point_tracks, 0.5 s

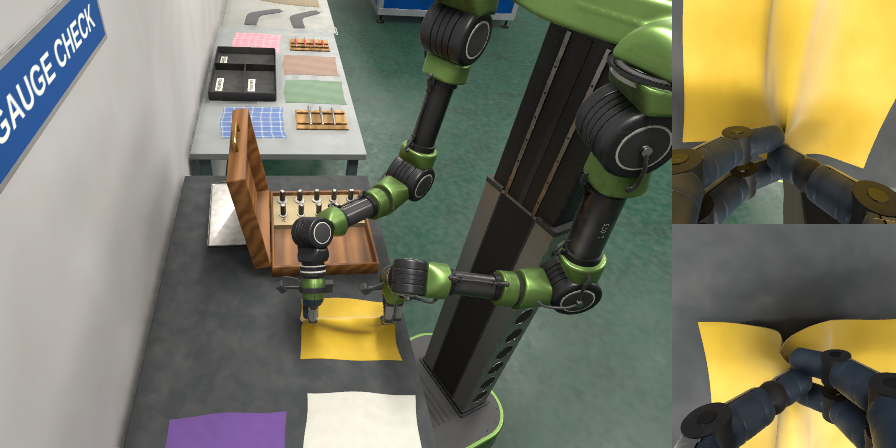R -62 233 1166, -7 75 66, -11 -66 74, 0, tips 0 8 140, 12 12 145, -12 12 145. L 129 230 1190, -8 74 67, -12 -67 73, 0, tips 0 -2 140, 12 -8 143, -12 -6 145. Base. Camera 1015, 7 -75 -66
0: (312.0, 285.1, 1.087)
1: (310.5, 320.3, 1.159)
2: (309.9, 313.7, 1.174)
3: (0.000, 0.008, 0.140)
4: (0.012, 0.012, 0.145)
5: (-0.012, 0.012, 0.145)
10: (393.6, 282.8, 1.110)
11: (385.2, 310.5, 1.197)
12: (386.7, 316.9, 1.183)
13: (0.000, -0.002, 0.140)
14: (0.012, -0.008, 0.143)
15: (-0.012, -0.006, 0.145)
base: (0.000, 0.000, 0.000)

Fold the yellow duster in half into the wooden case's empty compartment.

0: (312.4, 280.6, 1.079)
1: (310.9, 316.3, 1.151)
2: (310.3, 309.8, 1.166)
3: (0.000, 0.018, 0.134)
4: (0.012, 0.001, 0.141)
5: (-0.012, 0.001, 0.141)
10: (394.2, 278.2, 1.102)
11: (385.7, 306.4, 1.190)
12: (387.3, 312.8, 1.176)
13: (0.000, -0.012, 0.135)
14: (0.012, -0.001, 0.140)
15: (-0.012, 0.008, 0.139)
